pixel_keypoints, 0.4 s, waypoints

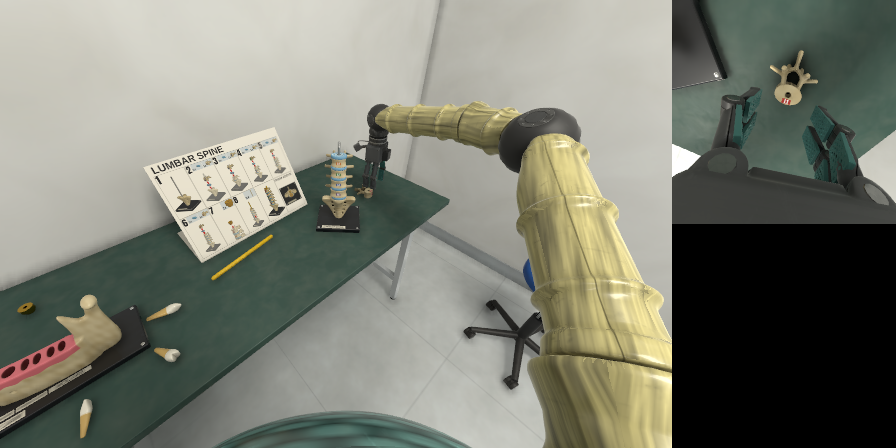R 146 -171 982, 0 77 64, 51 -55 66, 66. Base. Head -6 40. Camera 583, 0 -76 -65

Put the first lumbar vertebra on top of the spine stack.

R538409536531457535540442533 B500500500
